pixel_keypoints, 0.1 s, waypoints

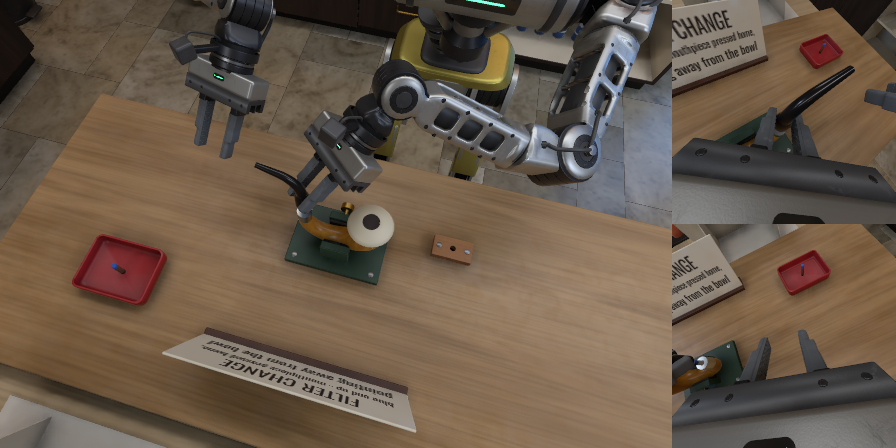R -194 -127 632, -34 84 43, -87 -46 20, 40. L -51 -41 602, -63 63 46, -52 -78 35, 22. Camera 679, 1 -41 -91

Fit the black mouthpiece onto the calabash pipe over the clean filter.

R395267499393391499363368499 L517375506463453499469468511
